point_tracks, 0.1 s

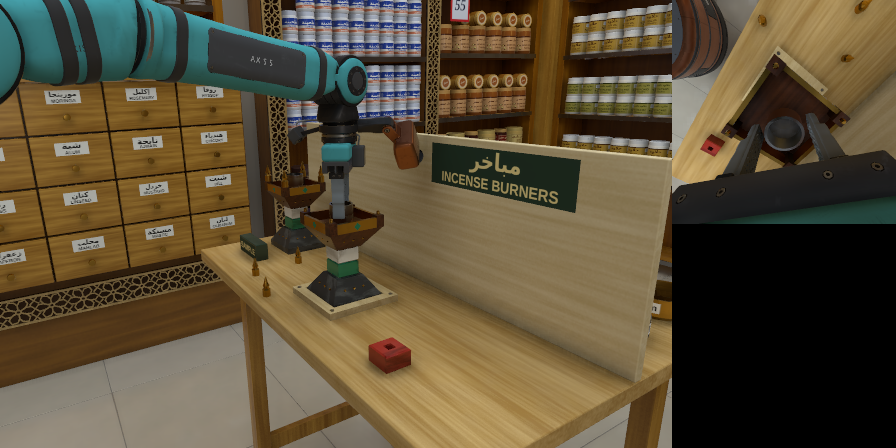R 10 -30 907, 3 96 27, 15 -27 95, 56. Camera 395, -3 -96 -27
0: (338.4, 141.1, 0.875)
1: (337.3, 211.8, 0.871)
2: (342.9, 201.9, 0.943)

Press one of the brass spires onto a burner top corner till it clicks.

0: (337.7, 134.4, 0.872)
1: (336.7, 205.2, 0.869)
2: (342.2, 195.8, 0.941)
